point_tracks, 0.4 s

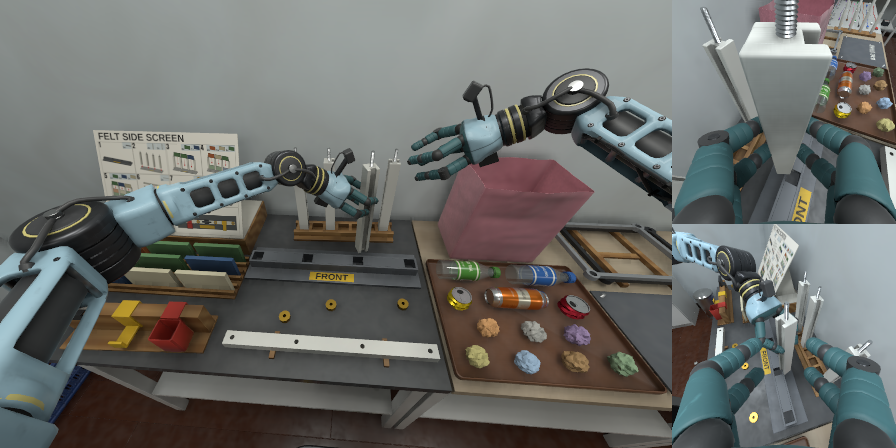R 168 -127 474, -79 22 57, 33 -64 70, 45, tips 19 -30 131, 19 31 131, -19 31 131, -19 -31 131. L 73 -56 586, 78 23 57, 32 64 -70, 24, tips 19 20 129, 19 -19 130, -19 -20 130, -19 20 130. Base. Head 4 42. Camera 596, 0 -74 -68
0: (489.2, 133.0, 0.405)
1: (418.0, 167.0, 0.451)
2: (420.6, 152.3, 0.496)
3: (0.019, -0.030, 0.131)
4: (0.019, 0.031, 0.131)
5: (-0.019, 0.031, 0.131)
6: (-0.019, -0.031, 0.131)
10: (325.4, 184.3, 0.517)
11: (368.3, 205.4, 0.571)
12: (361.2, 195.3, 0.601)
13: (0.019, 0.020, 0.129)
14: (0.019, -0.019, 0.130)
15: (-0.019, -0.020, 0.130)
16: (-0.019, 0.020, 0.130)
base: (0.000, 0.000, 0.000)
head: (0.070, 0.741)

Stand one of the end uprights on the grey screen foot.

0: (468.4, 124.0, 0.430)
1: (407.7, 164.2, 0.455)
2: (402.7, 148.9, 0.503)
10: (324.1, 181.4, 0.524)
11: (367.4, 208.7, 0.559)
12: (366.0, 201.2, 0.580)
13: (0.019, 0.001, 0.122)
14: (0.019, 0.011, 0.114)
15: (-0.019, 0.011, 0.114)
16: (-0.019, -0.012, 0.114)
